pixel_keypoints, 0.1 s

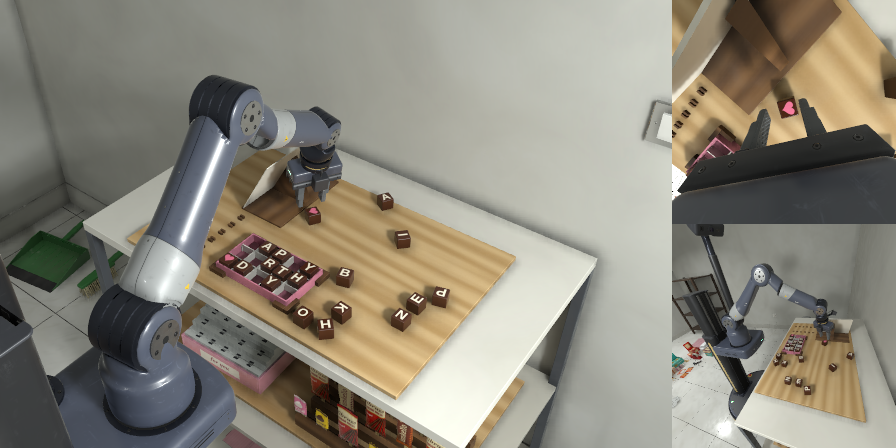R -56 -58 1664, -11 60 80, 92 -24 30, 43. Base. Camera 1085, 0 -77 -63

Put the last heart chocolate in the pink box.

R478407500461464501488455500 B500500500
